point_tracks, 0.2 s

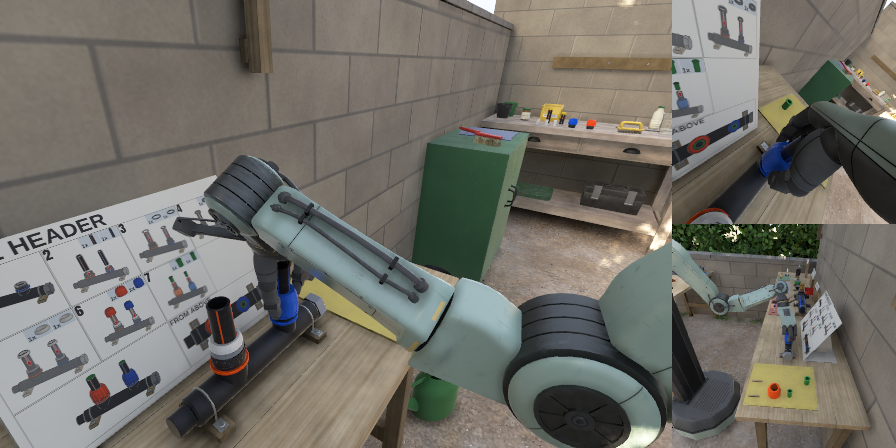R -90 123 589, -2 90 43, 26 -41 87, 44, tips 19 23 149, 31 86 150, 8 87 150, -13 52 67. Base. Camera 475, 2 -90 -43
0: (278.9, 232.6, 0.537)
1: (274.4, 306.9, 0.561)
2: (289.1, 284.5, 0.617)
3: (0.019, 0.023, 0.149)
4: (0.031, 0.086, 0.150)
5: (0.008, 0.087, 0.150)
6: (-0.013, 0.052, 0.067)
base: (0.000, 0.000, 0.000)

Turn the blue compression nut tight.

0: (278.9, 232.3, 0.538)
1: (276.9, 304.0, 0.568)
2: (287.8, 286.6, 0.611)
3: (0.020, 0.032, 0.148)
4: (0.030, 0.082, 0.149)
5: (0.008, 0.084, 0.149)
